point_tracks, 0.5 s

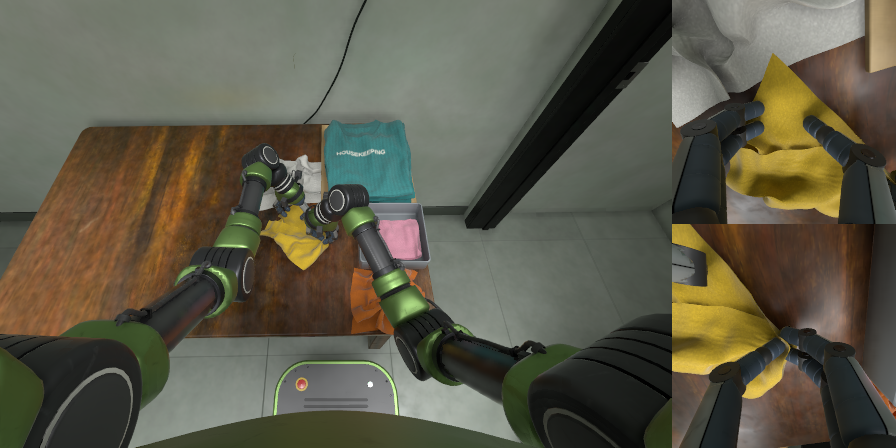R -36 40 917, 2 45 89, 100 6 -6, 0, tips 0 -7 145, 12 5 147, -12 4 147. L -135 -33 989, -1 49 87, 93 33 -17, 40, tips 0 29 145, 12 -28 146, -12 -28 146. Base. Head 0 60. Camera 859, 0 -50 -87
0: (320.2, 217.5, 0.810)
1: (319.6, 236.0, 0.918)
2: (326.2, 236.5, 0.917)
3: (0.000, -0.007, 0.145)
4: (0.012, 0.005, 0.147)
5: (-0.012, 0.004, 0.147)
10: (288.7, 191.4, 0.884)
11: (301.6, 215.8, 0.984)
12: (284.8, 209.9, 0.994)
13: (0.000, 0.029, 0.145)
14: (0.012, -0.028, 0.146)
15: (-0.012, -0.028, 0.146)
base: (0.000, 0.000, 0.000)
head: (-0.001, 1.049)

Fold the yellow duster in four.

0: (323.7, 222.6, 0.801)
1: (322.6, 240.7, 0.908)
2: (329.4, 240.9, 0.908)
3: (0.000, 0.000, 0.143)
4: (0.012, 0.000, 0.145)
5: (-0.012, -0.003, 0.144)
10: (288.8, 191.9, 0.886)
11: (301.6, 216.3, 0.986)
12: (284.8, 210.3, 0.996)
14: (0.012, -0.027, 0.146)
15: (-0.012, -0.028, 0.147)
head: (0.002, 1.049)
